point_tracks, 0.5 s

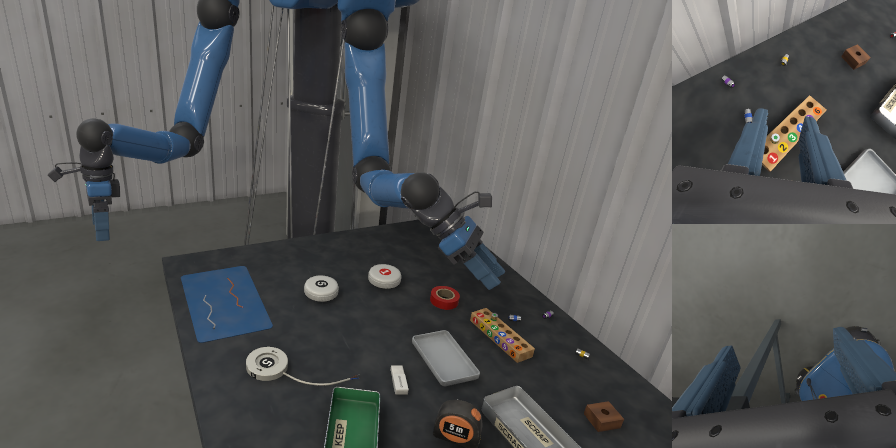R -563 8 1310, -10 93 36, -44 -37 82, 94. L 312 104 1086, 66 75 1, -45 40 -80, 34. Camera 712, 5 -88 -48
0: (96.7, 178.2, 1.266)
1: (101.9, 235.4, 1.263)
2: (97.8, 217.6, 1.357)
10: (452.9, 229.6, 1.085)
11: (489.5, 281.8, 1.065)
12: (495.3, 268.9, 1.108)

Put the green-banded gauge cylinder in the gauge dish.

0: (99.1, 191.7, 1.283)
1: (104.2, 248.2, 1.280)
2: (100.0, 229.7, 1.373)
10: (450.1, 244.4, 1.102)
11: (486.1, 296.0, 1.082)
12: (492.0, 282.8, 1.125)
